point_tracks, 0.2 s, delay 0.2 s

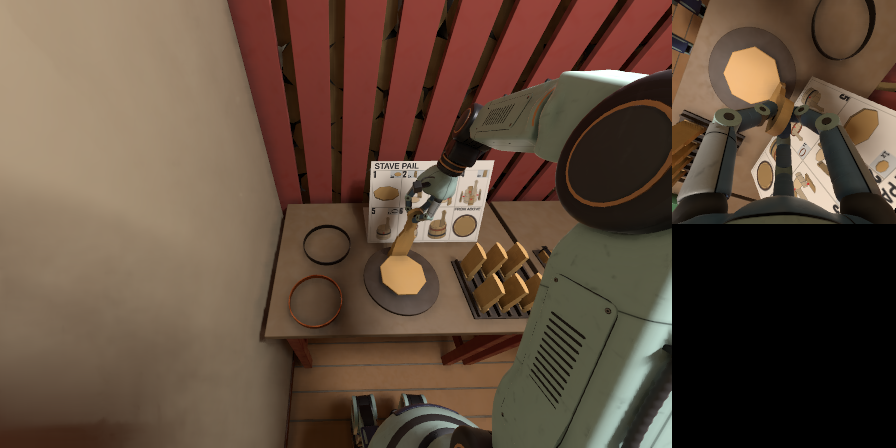R 219 -27 627, -28 67 69, -6 -73 68, 6, tips 0 -17 147, 5 5 145, -9 4 144. Base. Camera 700, 0 -65 -76
0: (439.2, 178.8, 0.544)
1: (414.8, 216.5, 0.618)
2: (411.9, 209.9, 0.636)
3: (0.000, -0.017, 0.147)
4: (0.005, 0.005, 0.145)
5: (-0.009, 0.004, 0.144)
base: (0.000, 0.000, 0.000)

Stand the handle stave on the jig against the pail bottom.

0: (438.6, 177.9, 0.547)
1: (415.0, 216.8, 0.617)
2: (411.1, 207.9, 0.642)
3: (0.000, -0.023, 0.146)
4: (0.010, 0.007, 0.146)
5: (-0.014, 0.007, 0.145)
